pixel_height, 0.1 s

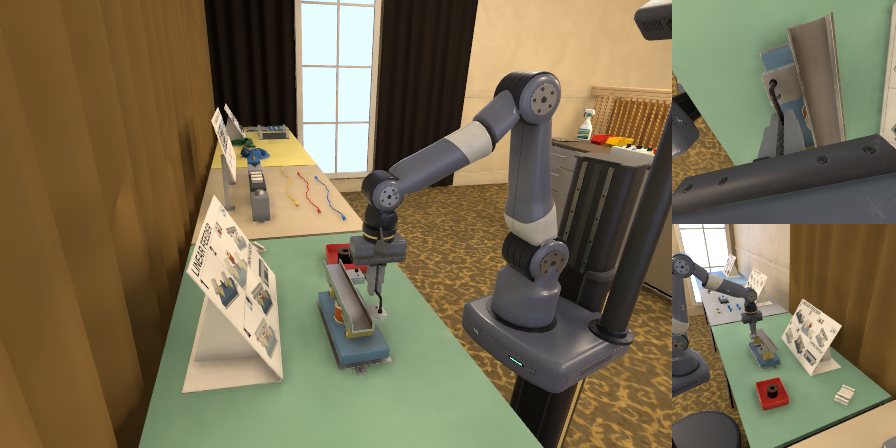R 91 448 727, -2 100 0, -97 -2 -23, 5. Base. Camera 586, 1 38 93, 100 -2 0

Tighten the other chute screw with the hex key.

R378288137499522499495 B500500500
